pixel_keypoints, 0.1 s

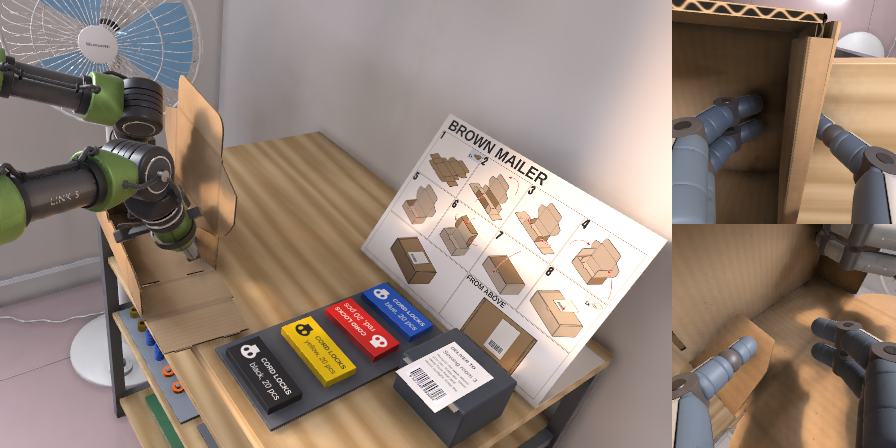R -255 -2 979, -9 1 100, -36 -93 -2, 45, tips 0 -32 145, 12 31 147, -12 30 147. L -380 -38 1090, -14 83 55, -51 -54 68, 35, tips 0 27 146, 12 -25 147, -12 -25 147. Base. Camera 1433, 15 -82 -56

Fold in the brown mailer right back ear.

R335516464351543468339491468t500500501i500500500m500500500 L295391504293463506302488503t500500500i500496502m500493503 B500500500
